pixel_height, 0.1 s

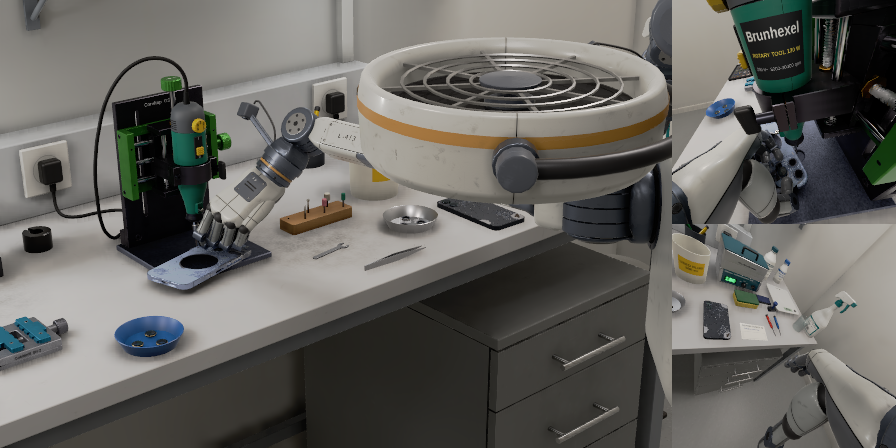R 431 528 1560, 0 100 0, 11 0 99, 96, tips 15 -12 123, 21 106 124, 4 106 125, -13 107 122, -28 104 102. L -193 668 1583, -32 90 29, 64 -2 77, 14, tips 17 -26 106, 17 -67 108, 6 -44 74, -10 -40 66, -21 -39 60. Camera 691, -1 37 93, 100 2 0

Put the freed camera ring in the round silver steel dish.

R636153163 L217244020500500500501t500500500i500500500m500500500r500500500l500500500
